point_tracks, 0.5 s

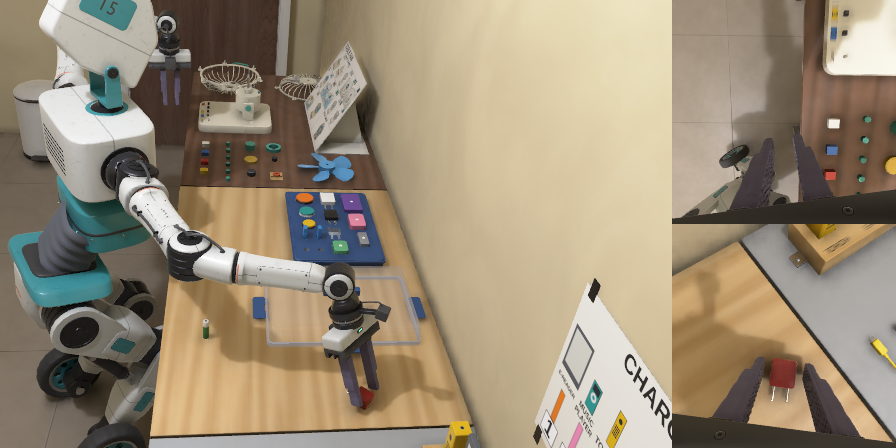R 60 350 1418, 21 92 33, -60 39 -70, 51. L -539 -404 2224, -10 83 55, 95 -8 29, 26. Base. Camera 1091, 10 -83 -55
0: (352.3, 341.1, 1.378)
1: (373.2, 381.3, 1.443)
2: (353.9, 400.4, 1.393)
10: (168.8, 64.3, 2.158)
11: (177.4, 99.3, 2.230)
12: (163.1, 99.7, 2.217)
base: (0.000, 0.000, 0.000)

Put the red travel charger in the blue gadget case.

0: (352.5, 338.2, 1.375)
1: (369.4, 382.6, 1.430)
2: (358.3, 393.6, 1.401)
